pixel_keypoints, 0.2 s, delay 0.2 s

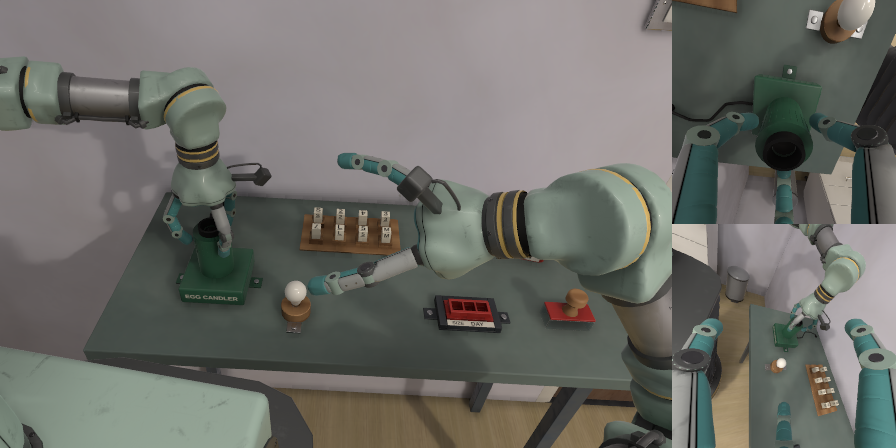R 24 13 515, -79 7 60, 46 -58 68, 142, tips 0 -82 147, 71 41 147, -71 41 147. L -206 19 786, -4 76 64, 60 54 -60, 65, tips 0 41 147, 35 -20 147, -35 -20 147. Camera 641, 4 -76 -64

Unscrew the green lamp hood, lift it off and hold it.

R625505500485589501549457500 L366426500364538495388495504t500496500i496502500m504502500
